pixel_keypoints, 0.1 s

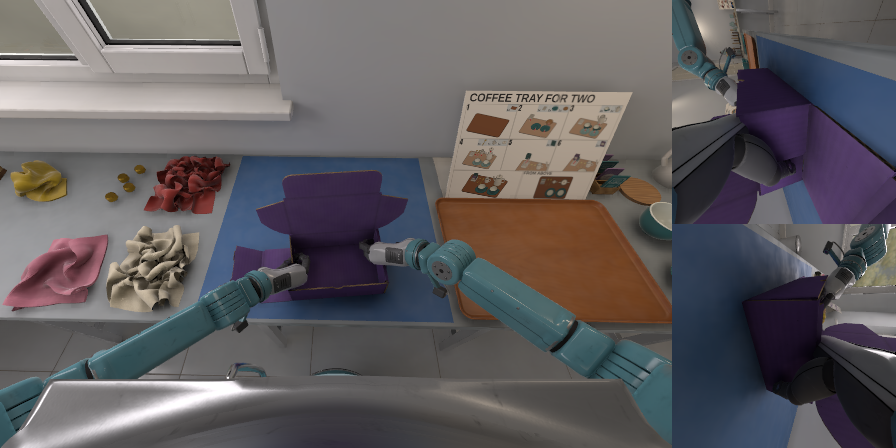R 113 57 704, -1 -18 98, -100 5 0, 4, tips 16 46 123, 20 64 123, 4 65 123. L -107 96 682, -6 -30 95, -100 7 -4, 0, tips 13 -40 123, 21 -52 125, 3 -52 124. Base. Head 0 56. Camera 1426, 0 -56 -83

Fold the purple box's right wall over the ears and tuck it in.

R545558513542534509536534511t504530483i500492498m500496499 L451593515452558513460557513t506470485i498520489m502509495 B500500500
